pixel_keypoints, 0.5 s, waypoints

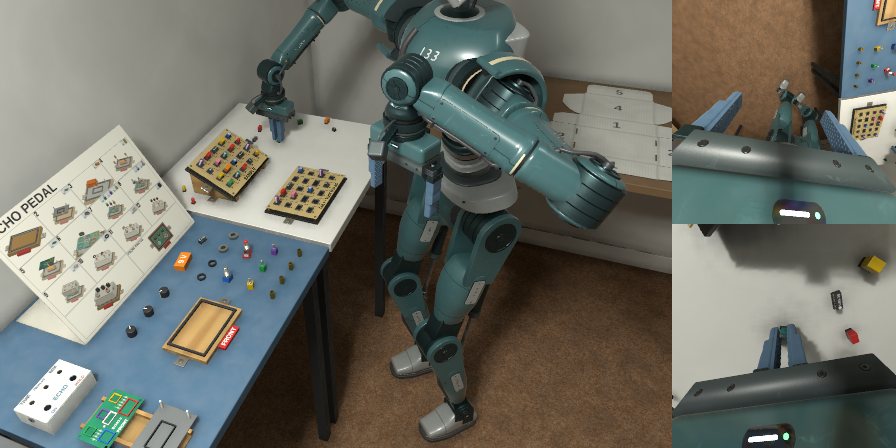R -175 -266 1791, 4 76 64, -86 -30 41, 10. L 112 -51 994, 4 77 64, -69 -44 57, 110. Base. Camera 1817, -4 -76 -65

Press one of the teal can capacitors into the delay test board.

R440316486446371487441368486 L567361500 B500500500
